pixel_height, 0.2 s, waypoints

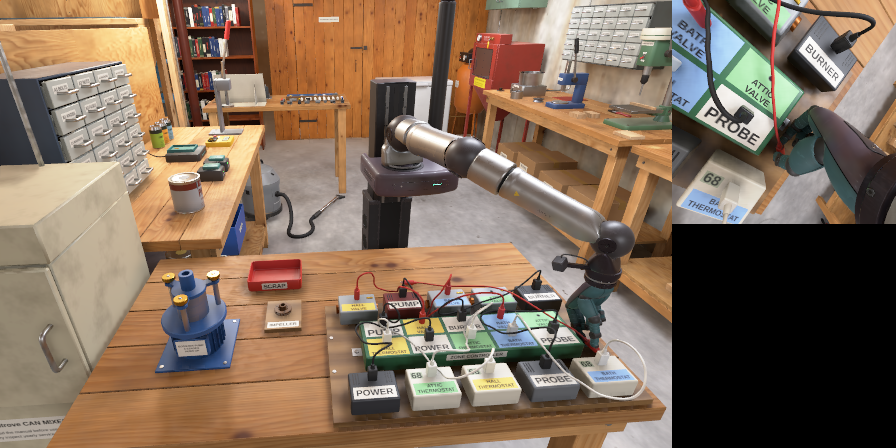R 550 633 666, 8 78 -62, -5 62 78, 5, tips 15 32 124, 15 61 125, 6 44 75, -10 40 66, -22 39 60. Base. Camera 670, -1 45 89, 100 1 0

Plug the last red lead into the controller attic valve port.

R588339038500500500495t500503500i501495500m500500499r500500500l500500500 B500500500
